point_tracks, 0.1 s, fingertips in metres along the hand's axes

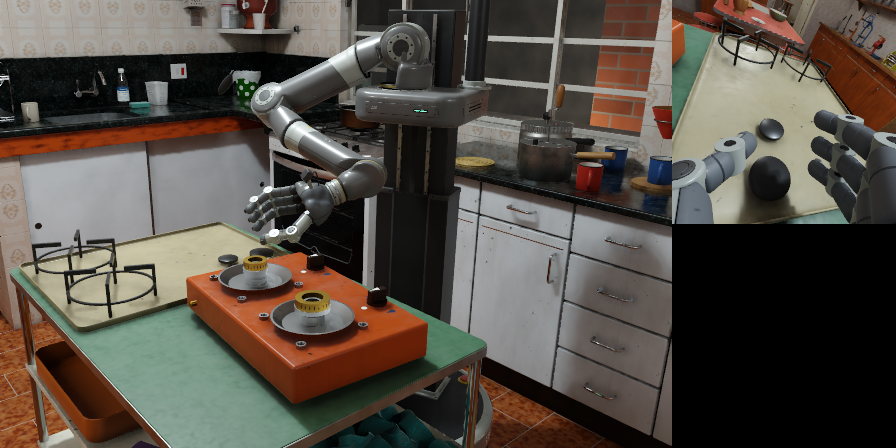R -171 6 1488, -89 43 -16, -41 -59 70, 58, tips 0 -42 176, 30 40 178, 0 40 178, -30 40 178. Base. Camera 545, 1 -95 -31
0: (308.1, 203.9, 1.507)
1: (267.7, 235.7, 1.460)
2: (256.7, 215.9, 1.515)
3 thumb: (0.000, -0.042, 0.176)
4 index: (0.030, 0.040, 0.178)
5 middle: (0.000, 0.040, 0.178)
6 ring: (-0.030, 0.040, 0.178)
base: (0.000, 0.000, 0.000)

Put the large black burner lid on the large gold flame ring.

0: (308.3, 211.1, 1.513)
1: (268.1, 243.1, 1.467)
2: (257.1, 223.1, 1.522)
